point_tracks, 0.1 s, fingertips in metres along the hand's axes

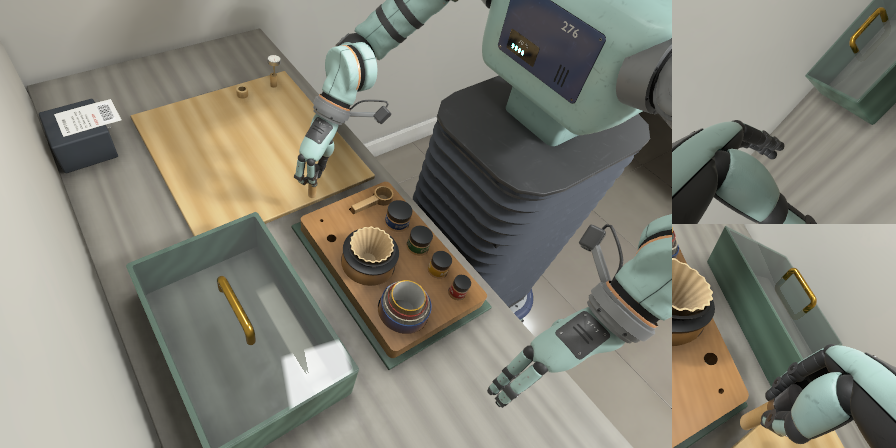R -41 -86 880, -10 59 80, -60 60 -52, 8, tips 13 28 104, 21 47 106, 5 50 105. L 224 171 560, -8 61 79, 85 -38 37, 81, tips 13 10 103, 18 -89 104, 3 -89 105. Base. Camera 1529, 8 -61 -79
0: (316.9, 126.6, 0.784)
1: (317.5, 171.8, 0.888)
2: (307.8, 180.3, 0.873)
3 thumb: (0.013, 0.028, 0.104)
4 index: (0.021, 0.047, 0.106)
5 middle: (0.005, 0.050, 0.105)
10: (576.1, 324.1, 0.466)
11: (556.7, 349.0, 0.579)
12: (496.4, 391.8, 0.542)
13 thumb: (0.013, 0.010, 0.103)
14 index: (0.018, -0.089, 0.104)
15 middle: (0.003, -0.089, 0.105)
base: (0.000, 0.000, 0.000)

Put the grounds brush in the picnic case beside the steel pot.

0: (330.3, 148.6, 0.761)
1: (327.5, 194.0, 0.861)
2: (321.0, 200.7, 0.850)
3 thumb: (0.014, 0.041, 0.100)
4 index: (0.019, 0.040, 0.103)
5 middle: (0.005, 0.042, 0.102)
10: (576.4, 324.5, 0.466)
11: (556.8, 349.4, 0.579)
12: (496.5, 392.1, 0.542)
